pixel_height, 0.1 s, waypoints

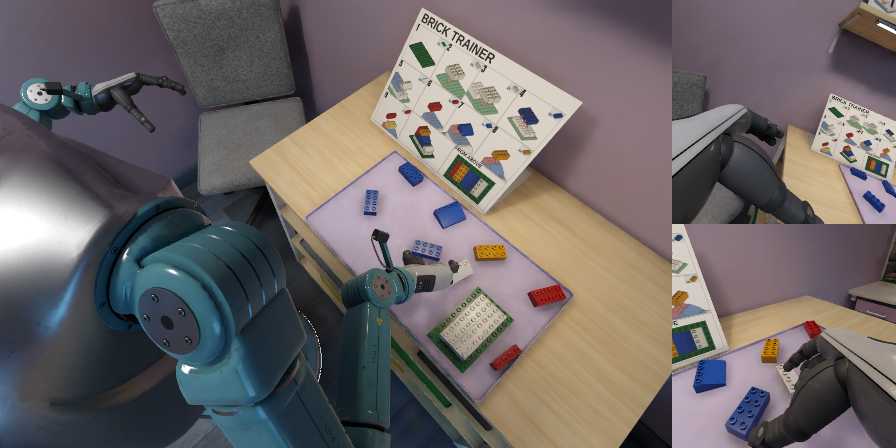R 162 675 269, 18 74 64, 97 -1 -26, 52, tips 15 1 125, 15 92 126, 6 43 74. L -409 528 585, 85 41 -33, -39 7 -92, 96, tips 15 12 123, 21 -106 124, 4 -106 125. Base. Camera 748, -5 88 47, 100 5 0

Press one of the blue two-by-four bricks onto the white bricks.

R427257067499505501499t500500500i500500500m500500500 L164106220500500500500 B500500500
